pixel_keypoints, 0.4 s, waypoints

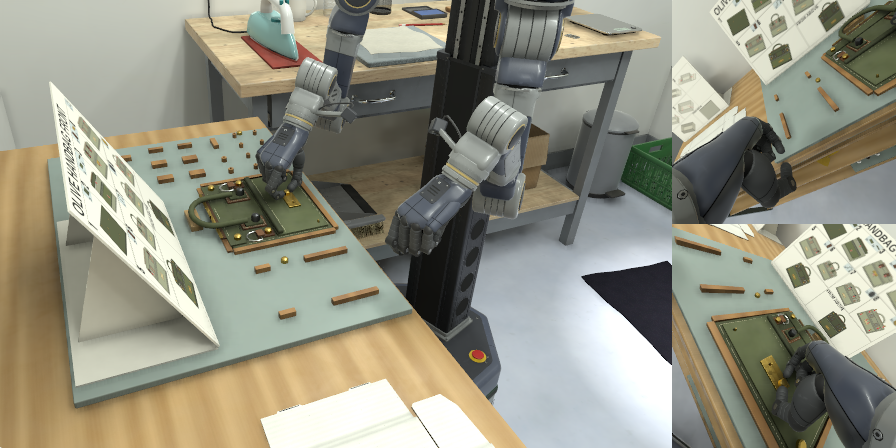R -102 -56 1206, -4 84 54, -59 42 -69, 6, tips 18 32 106, 18 62 108, 6 44 64, -10 42 57, -22 41 52. L 127 46 979, -3 83 55, 87 -25 42, 6, tips 18 -31 107, 18 -62 108, 7 -44 74, -9 -40 66, -21 -39 60. Base. Camera 640, 4 -84 -55

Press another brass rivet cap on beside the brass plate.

R445363504451441506441450502t500496500i499505500m500500509r500499506l501499505 L585445500t500500500i501501500m500500499r500500499l500500499 B500500500
